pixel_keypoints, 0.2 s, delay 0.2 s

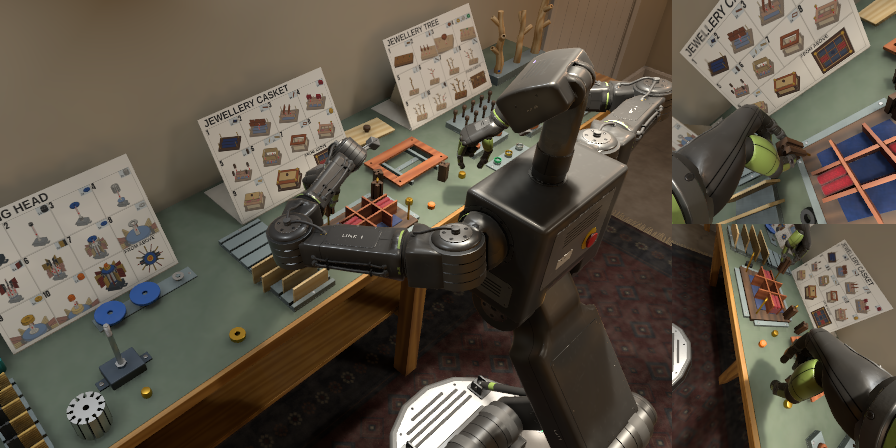R 365 -161 1668, 0 73 68, -100 1 -2, 18, tips 15 23 125, 16 70 126, 7 43 74, -10 40 66, -21 39 59. L -25 -62 1588, 4 75 66, 70 45 -56, 11, tips 15 -27 124, 15 -60 125, 6 -45 63, -10 -42 56, -22 -42 51. Base. Camera 1125, -1 -75 -67

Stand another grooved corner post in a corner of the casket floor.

R640354500638409500627410500t500500500i500500500m500500500r500500500l500500500 L488426518492484519487480516t501487497i502512496m500500500r500500500l500500500 B500500500
